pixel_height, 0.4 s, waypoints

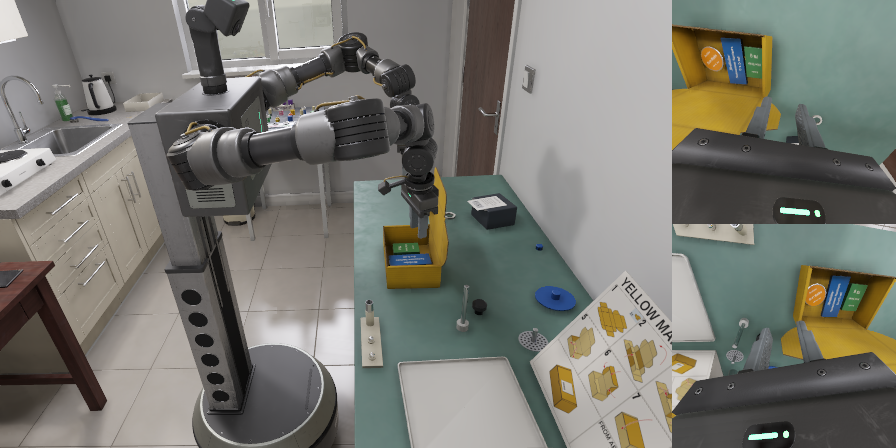R 172 579 957, 3 99 11, -29 -10 95, 35. L 192 579 1330, 2 99 -11, 18 10 98, 35. Base. Camera 829, -3 50 87, 100 7 0

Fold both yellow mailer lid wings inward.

R432224250499431494500 L414170250499579493500 B500500499
